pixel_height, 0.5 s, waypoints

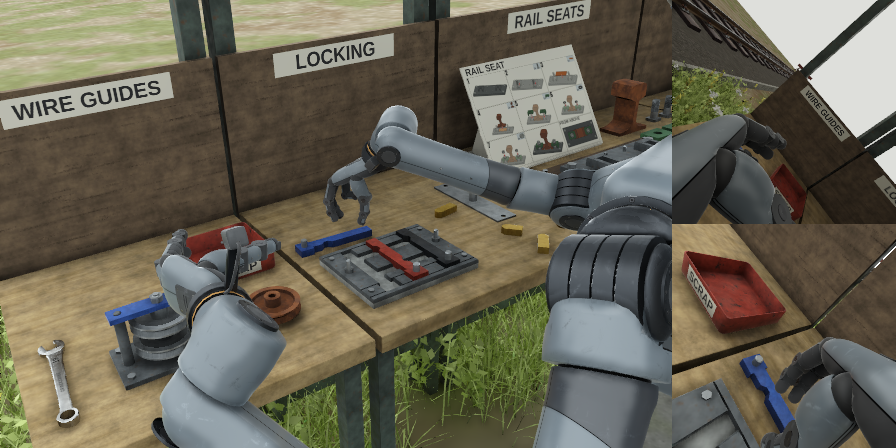R -5 577 1195, -1 100 -3, -84 1 54, 42, tips 16 18 123, 26 76 125, 6 76 124, -13 40 66. L -153 355 670, 29 11 95, 96 -10 -28, 96, tips 17 13 122, 29 -106 124, 6 -107 125, -18 -107 121. Base. Camera 663, -2 44 90, 100 6 0

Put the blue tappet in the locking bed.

R327222056502562499501t500500500i500500500m500500500r500500499 L223246308 B500500500
